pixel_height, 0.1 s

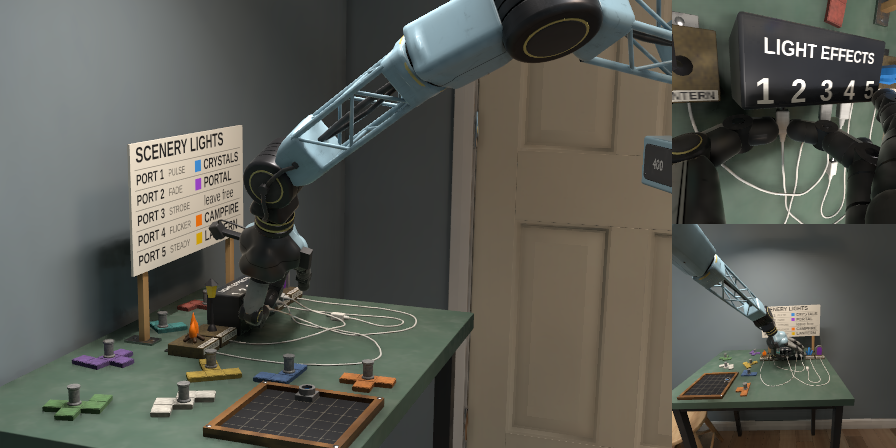R -111 429 1520, -11 88 47, 34 -41 85, 7, tips 0 -17 157, 30 97 175, 0 13 160, -30 94 177. Camera 465, 0 18 98, 100 -1 0

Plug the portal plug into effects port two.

R261309034499500500493t500514493i500498501m500477485r500499500
